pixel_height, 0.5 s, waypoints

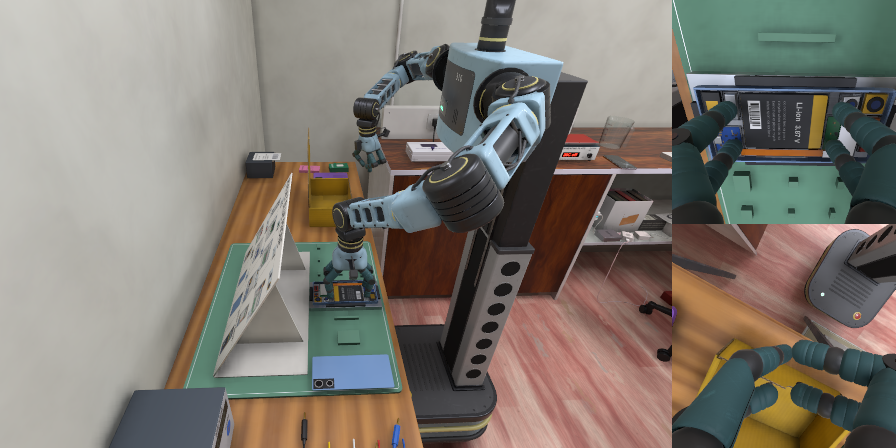R 130 536 1212, 12 99 8, 55 0 -84, 0, tips 1 0 133, 19 13 106, -19 13 105, -19 -12 105. L 42 635 690, 0 100 0, -100 0 -6, 76, tips 19 46 131, 19 -46 131, -19 -45 131, -19 46 132. Base. Camera 676, 1 54 84, 100 -2 0

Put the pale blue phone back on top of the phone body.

R369168141t500500500i500500500m500501500r500501500 L347285047500500500502t500501500i500499500m500499500r500500500 B500500500
